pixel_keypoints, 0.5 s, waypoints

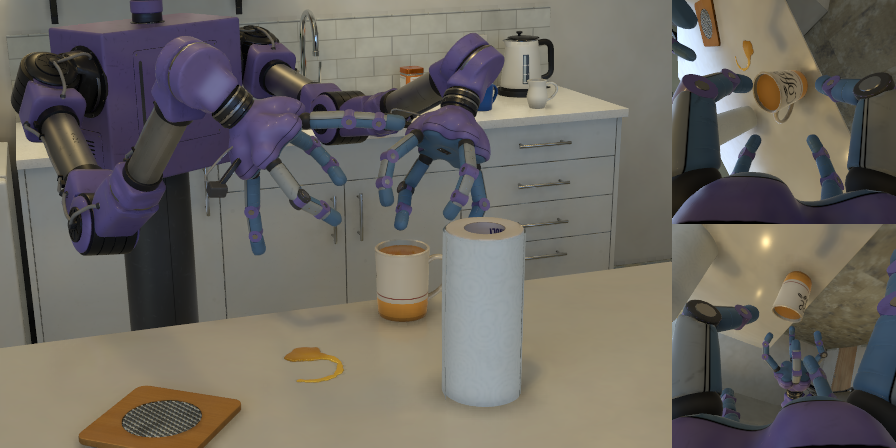R -4 -42 1527, 72 62 30, 6 -49 87, 100, tips 0 -60 178, 146 0 157, 0 60 179, -146 0 157. L 139 -14 1628, -31 91 -28, -46 12 88, 120, tips 0 70 178, 70 0 179, 0 -70 179, -70 0 179. Camera 1633, -2 -96 -29

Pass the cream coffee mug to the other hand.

R436376500494486499499427501t500500500i499500501m500500500r500500500 L582473484538587479598572482t500500500i500500500m500500500r500500500
